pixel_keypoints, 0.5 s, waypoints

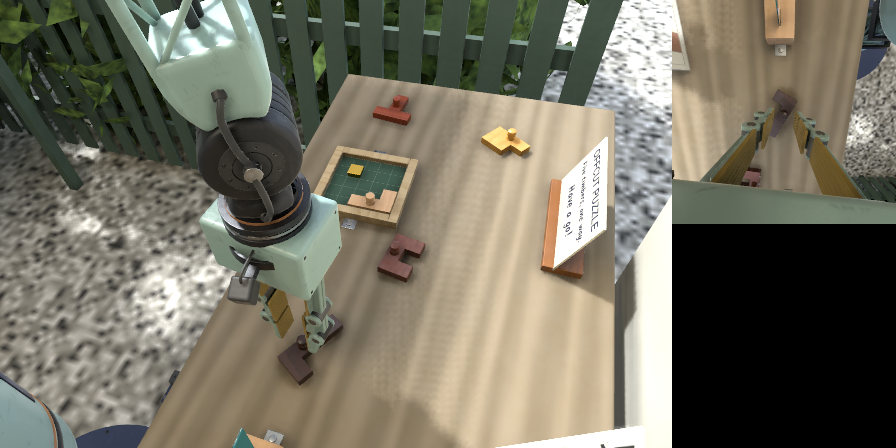R -51 140 681, 7 64 76, -89 -31 34, 40. Camera 675, -7 -64 -76

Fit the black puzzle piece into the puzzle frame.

R452595532483677528446652527
